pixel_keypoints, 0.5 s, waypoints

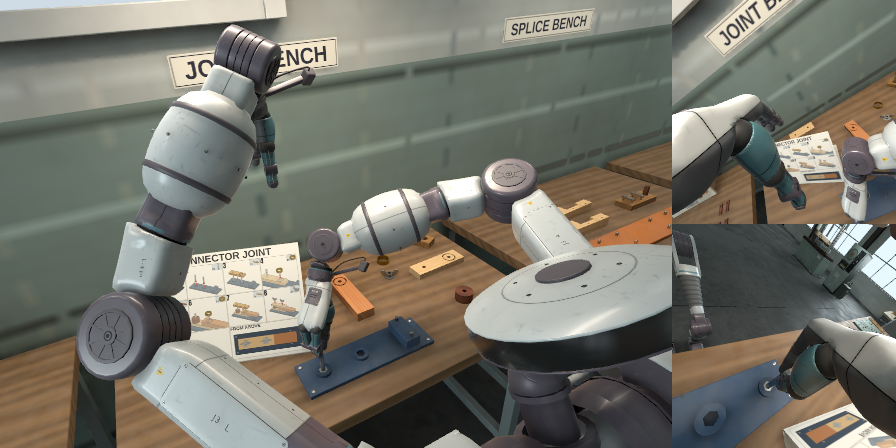R -38 304 1013, 6 88 46, -41 45 -79, 0, tips 21 45 153, 24 71 155, 9 56 79. L -155 -114 851, 7 88 47, 45 40 -80, 119, tips 21 14 152, 30 -130 154, 6 -130 154. Base. Camera 1702, -7 -88 -48

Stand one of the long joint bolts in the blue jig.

R479626500485677504482690497t502513496i502488496m500500500 L415329499435432500415403500 B500499500
